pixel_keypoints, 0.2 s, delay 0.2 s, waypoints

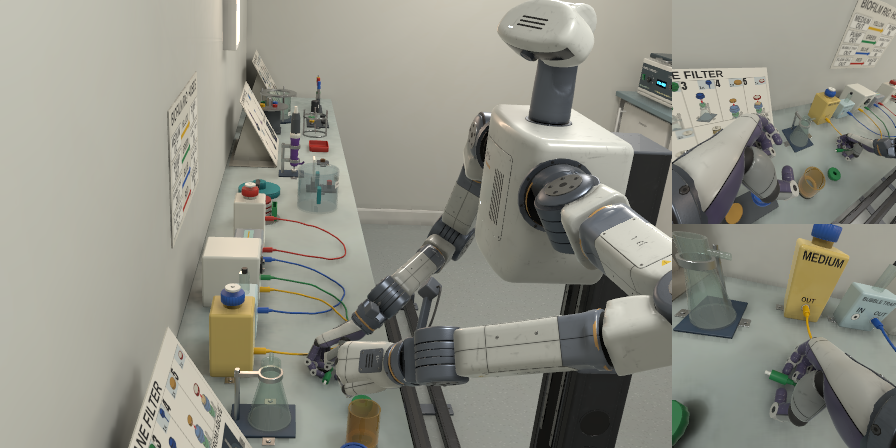R -20 333 1536, -15 99 -4, -97 -13 19, 12, tips 17 25 106, 18 60 108, 6 44 74, -10 41 65, -22 39 59. L 43 229 1136, 4 40 91, 99 9 -8, 21, tips 17 -22 106, 17 -72 107, 6 -44 74, -10 -40 66, -21 -39 60. Base. Camera 870, 6 -93 -37

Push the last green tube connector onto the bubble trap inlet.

R498650500496736501484733500t499498501i500492500m500500500r500500499l500500500 L526687500540718500511713500t499501500m500500500r500500500l500500500 B500500500
